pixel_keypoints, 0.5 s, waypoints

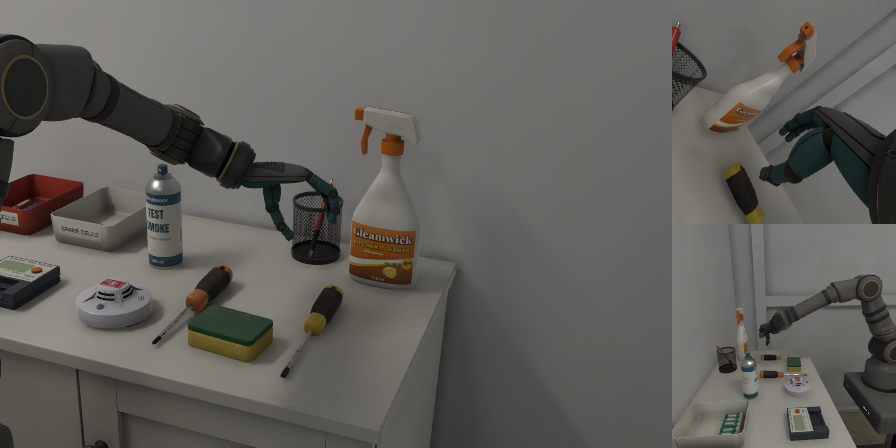R -37 -1 1042, 40 86 33, 91 -41 -4, 50, tips 13 8 105, 18 71 105, 4 71 106. Camera 517, 5 -93 -37

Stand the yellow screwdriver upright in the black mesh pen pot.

R460418464452539487504537470t500500500m500500500
